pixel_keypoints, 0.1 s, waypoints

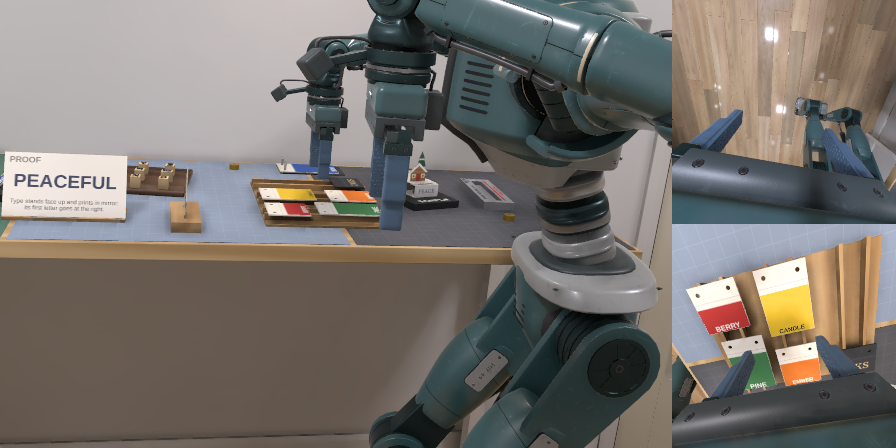R -32 -110 1624, -8 96 28, -19 -29 94, 85. L 49 -24 862, -8 95 29, -4 -29 96, 110. Base. Camera 1264, 8 -95 -29

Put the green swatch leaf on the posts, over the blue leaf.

R494331463495439461484417466 L560286500 B500499500
